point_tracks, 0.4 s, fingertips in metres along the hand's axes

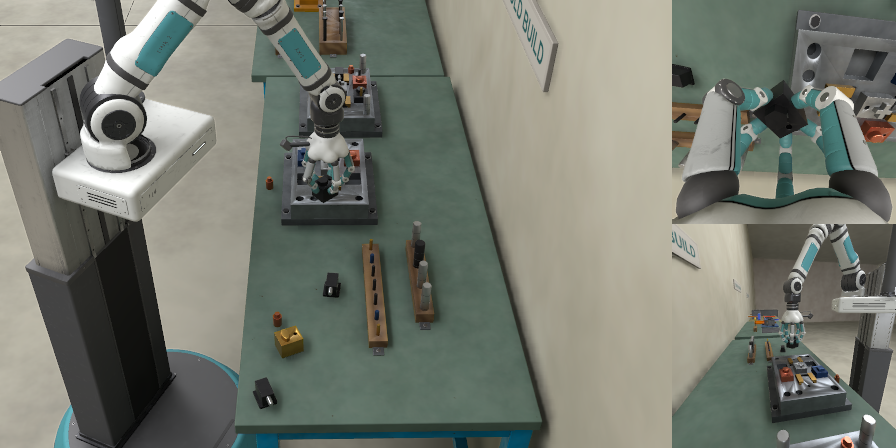R -23 -103 1942, -1 77 64, 74 -42 53, 46, tips 0 -35 146, 26 -8 146, 14 25 145, -15 25 145, -26 -9 146. Base. Camera 2164, 1 -77 -64
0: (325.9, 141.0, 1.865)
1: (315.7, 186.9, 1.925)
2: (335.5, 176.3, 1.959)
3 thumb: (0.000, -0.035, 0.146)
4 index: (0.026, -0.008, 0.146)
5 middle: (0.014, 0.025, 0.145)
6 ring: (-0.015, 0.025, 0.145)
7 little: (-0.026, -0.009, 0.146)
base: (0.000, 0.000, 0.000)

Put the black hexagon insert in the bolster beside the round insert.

0: (332.0, 134.7, 1.882)
1: (321.4, 176.1, 1.956)
2: (341.5, 174.1, 1.963)
3 thumb: (0.000, -0.003, 0.128)
4 index: (-0.014, 0.004, 0.115)
5 middle: (0.013, -0.012, 0.125)
6 ring: (-0.014, -0.012, 0.126)
7 little: (0.014, 0.004, 0.115)
